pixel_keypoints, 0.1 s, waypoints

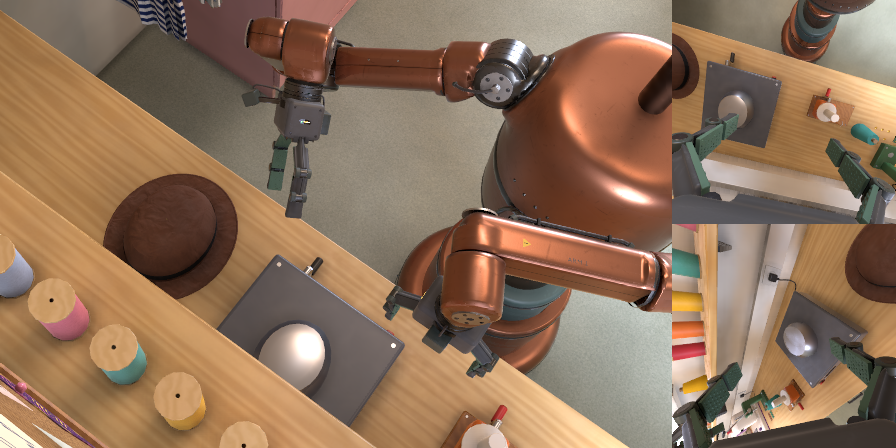R -90 -36 1381, -19 94 30, -27 -34 90, 138. L 148 181 1259, -8 37 92, 81 56 -15, 138. Camera 1650, 9 -37 -92

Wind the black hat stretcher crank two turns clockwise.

R473407528481531561437460529 L610643500
